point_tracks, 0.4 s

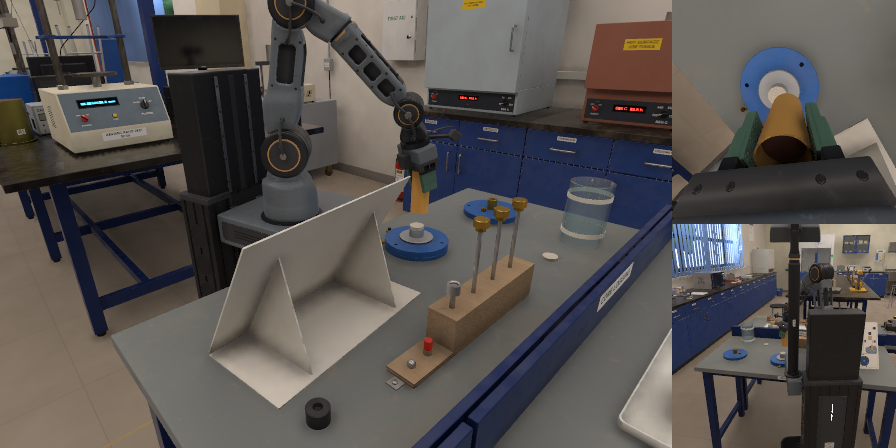R 218 -103 1051, 26 85 46, 37 35 -86, 45. Base. Camera 1334, -3 -92 -39
0: (413.3, 136.9, 0.995)
1: (414.8, 178.5, 1.079)
2: (429.1, 185.5, 1.022)
base: (0.000, 0.000, 0.000)

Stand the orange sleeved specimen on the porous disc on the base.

0: (412.2, 149.9, 1.025)
1: (413.3, 189.5, 1.108)
2: (427.3, 196.2, 1.056)
